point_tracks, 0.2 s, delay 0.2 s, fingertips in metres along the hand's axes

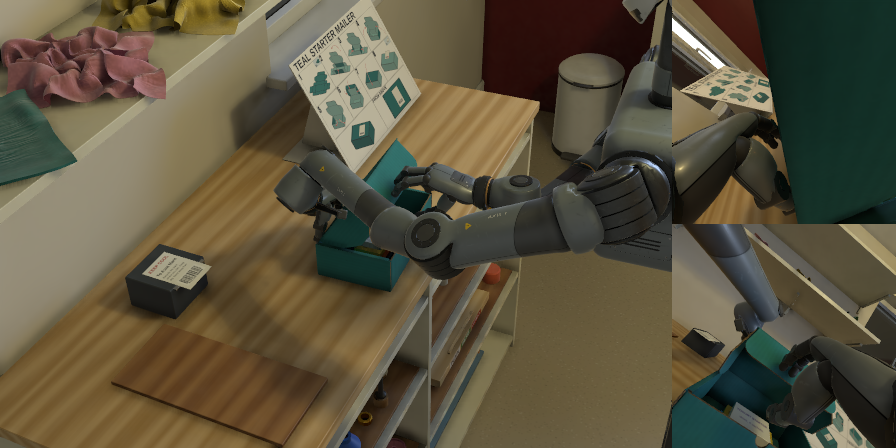R 149 -42 1875, -65 39 65, -65 -73 -21, 53, tips 16 14 124, 27 83 125, 6 84 125, -13 40 67. L -20 5 1985, 3 70 71, -31 68 -66, 78, tips 18 0 123, 28 -94 125, 6 -94 124, -13 -41 67. Base. Camera 1248, -5 -80 -60
0: (454.3, 176.2, 1.797)
1: (421.6, 215.0, 1.883)
2: (398.4, 188.2, 1.867)
3 thumb: (0.016, 0.014, 0.124)
4 index: (0.027, 0.083, 0.125)
5 middle: (0.006, 0.084, 0.125)
6 ring: (-0.013, 0.040, 0.067)
10: (323.4, 183.7, 1.899)
11: (317.9, 241.6, 1.953)
12: (332.7, 209.7, 2.017)
13 thumb: (0.018, 0.000, 0.123)
14 index: (0.028, -0.094, 0.125)
15 middle: (0.006, -0.094, 0.124)
16 ring: (-0.013, -0.041, 0.067)
base: (0.000, 0.000, 0.000)

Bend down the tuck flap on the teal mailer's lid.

0: (419.5, 128.0, 1.765)
1: (416.0, 183.3, 1.843)
2: (379.2, 163.1, 1.851)
3 thumb: (0.016, 0.008, 0.124)
4 index: (0.027, 0.085, 0.125)
5 middle: (0.006, 0.089, 0.124)
10: (323.1, 184.1, 1.899)
11: (317.5, 242.2, 1.953)
12: (332.3, 209.8, 2.018)
13 thumb: (0.017, 0.001, 0.123)
14 index: (0.028, -0.095, 0.124)
15 middle: (0.006, -0.095, 0.124)
